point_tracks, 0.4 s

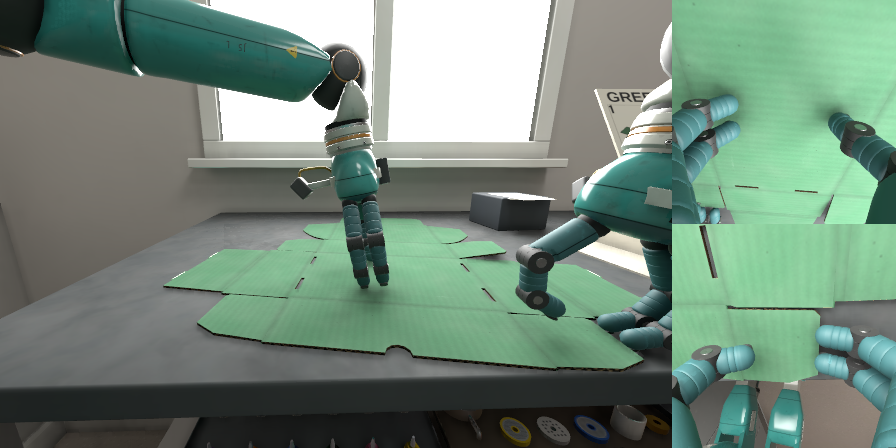R 217 90 234, -23 94 25, 96 26 -9, 42, tips 0 -29 129, 12 30 134, -12 30 134. L 48 52 359, 20 96 18, 10 -20 97, 70, tips 0 44 144, 12 -43 145, -12 -43 145. Base. Camera 153, 0 -97 -23
0: (653.2, 193.5, 0.204)
1: (544.5, 314.9, 0.237)
2: (618.1, 335.5, 0.232)
3: (0.000, -0.029, 0.129)
4: (0.012, 0.030, 0.134)
5: (-0.012, 0.030, 0.134)
10: (353.8, 173.0, 0.337)
11: (369.4, 251.3, 0.402)
12: (371.3, 274.4, 0.315)
13: (0.000, 0.044, 0.144)
14: (0.012, -0.043, 0.145)
15: (-0.012, -0.043, 0.145)
base: (0.000, 0.000, 0.000)

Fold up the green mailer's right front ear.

0: (654.7, 192.1, 0.204)
1: (550.2, 313.7, 0.237)
2: (603.9, 330.6, 0.233)
3: (0.000, -0.029, 0.130)
4: (0.012, 0.023, 0.130)
5: (-0.012, 0.024, 0.130)
10: (352.9, 183.4, 0.338)
11: (368.7, 258.5, 0.406)
12: (370.7, 285.2, 0.318)
13: (0.000, 0.045, 0.144)
14: (0.012, -0.042, 0.147)
15: (-0.012, -0.042, 0.146)
